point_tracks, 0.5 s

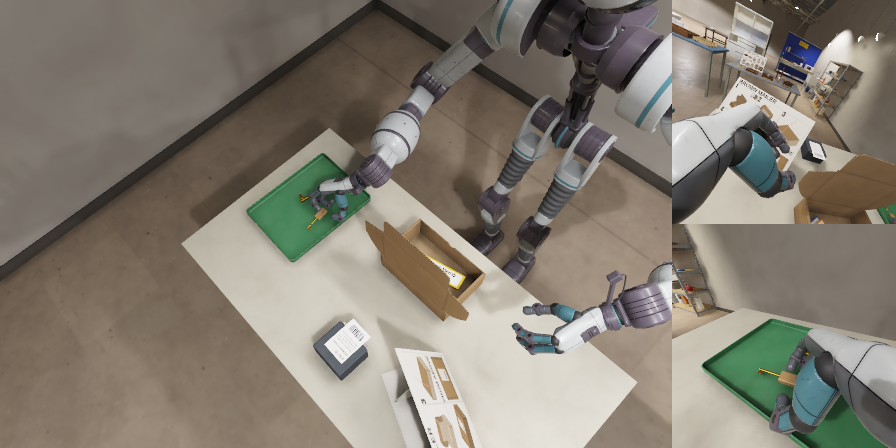R -34 -31 1704, -22 80 55, -83 -45 32, 26, tips 24 26 133, 25 90 135, 8 54 93. L 456 233 1202, -64 -9 76, 54 -77 36, 32, tips 21 -32 153, 30 -84 155, 6 -85 154. Base. Camera 2291, -10 -47 -88
0: (332.6, 184.1, 1.638)
1: (330.5, 216.8, 1.697)
2: (319.4, 210.9, 1.711)
3: (0.024, 0.026, 0.133)
4: (0.025, 0.090, 0.135)
5: (0.008, 0.054, 0.093)
10: (574.5, 332.6, 1.110)
11: (528.7, 310.7, 1.211)
12: (520.1, 328.8, 1.193)
13: (0.021, -0.032, 0.153)
14: (0.030, -0.084, 0.155)
15: (0.006, -0.085, 0.154)
base: (0.000, 0.000, 0.000)

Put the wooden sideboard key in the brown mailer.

0: (327.0, 179.5, 1.648)
1: (324.8, 212.1, 1.708)
2: (314.0, 206.1, 1.723)
3: (0.024, 0.026, 0.134)
5: (0.008, 0.054, 0.094)
10: (574.5, 332.8, 1.111)
11: (528.8, 310.8, 1.212)
12: (520.1, 329.0, 1.193)
13: (0.021, -0.031, 0.153)
